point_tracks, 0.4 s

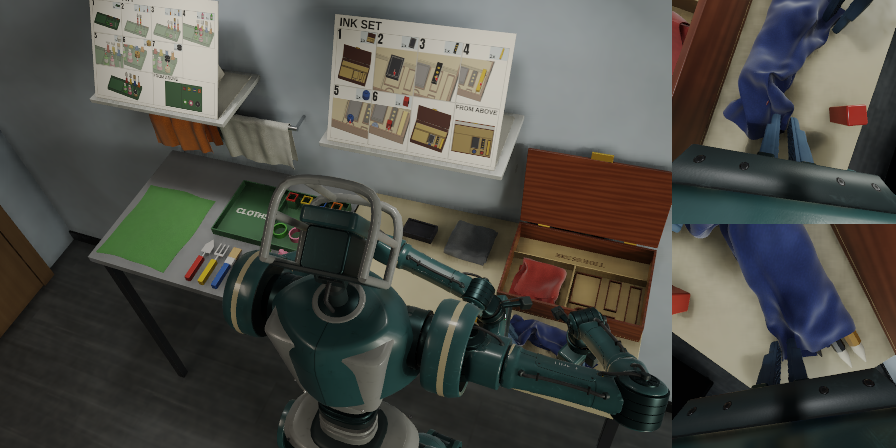R 577 339 1597, 19 60 77, 75 -60 28, 10. L 438 288 1664, 53 61 60, -27 79 -56, 12. Base. Camera 1512, -15 -65 -75
0: (580.9, 341.6, 1.504)
1: (572.2, 369.2, 1.593)
2: (580.4, 360.9, 1.601)
10: (492.4, 313.4, 1.592)
11: (510.3, 344.4, 1.655)
12: (511.9, 333.0, 1.673)
base: (0.000, 0.000, 0.000)

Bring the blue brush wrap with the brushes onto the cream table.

0: (582.3, 340.5, 1.505)
1: (574.1, 367.5, 1.595)
2: (581.0, 360.6, 1.602)
10: (492.8, 311.5, 1.595)
11: (510.8, 341.4, 1.660)
12: (512.1, 332.2, 1.674)
